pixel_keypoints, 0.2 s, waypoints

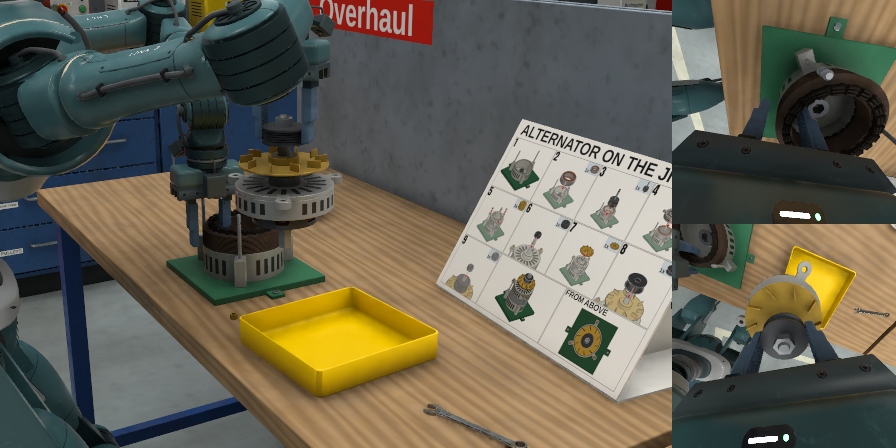R -68 -123 1179, -1 95 31, 92 13 -36, 57. L -207 21 1449, -1 95 31, 89 -13 43, 40. Base. Camera 547, 1 -95 -31

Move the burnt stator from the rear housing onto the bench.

R447213497424347496470354499 L371410500379516494367518506 B500500500
